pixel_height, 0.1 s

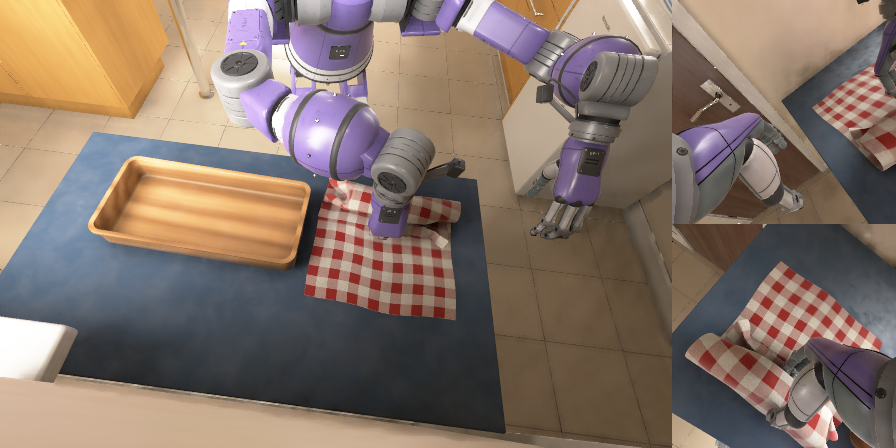R 137 554 352, 11 70 71, -6 71 -70, 47, tips 16 14 124, 21 77 125, 4 75 125, -13 72 122. L 386 488 312, 0 100 -1, 17 1 99, 70, tips 15 -4 124, 21 -89 125, 4 -89 126, -13 -90 122. Base. Camera 597, 4 87 49, 100 -5 0

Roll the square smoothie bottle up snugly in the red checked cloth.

R390207044513500498485t500514498i500490498m500496499r501498500 L536209109t500500500r500500500
